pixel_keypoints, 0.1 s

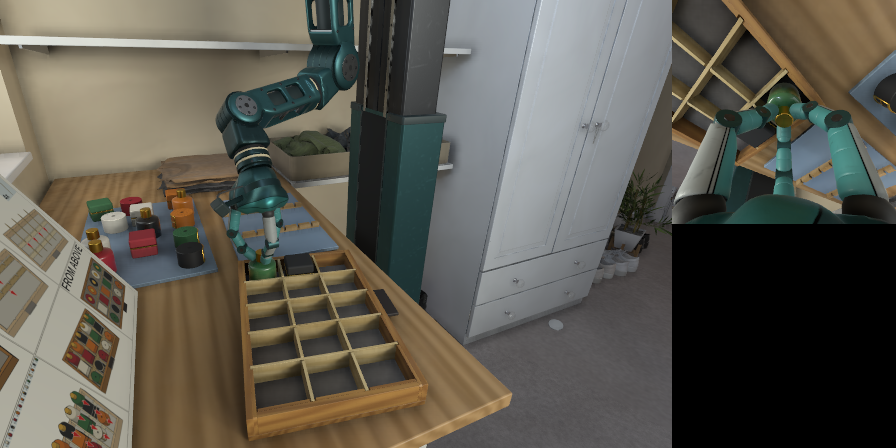R -135 52 703, -3 91 42, -53 -37 77, 16, tips 0 -16 152, 15 8 152, -14 8 153. Base. Camera 1179, 3 -91 -42

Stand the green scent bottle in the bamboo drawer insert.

R422449502428545510424538494t500509496i489494494m512493494 B500500500
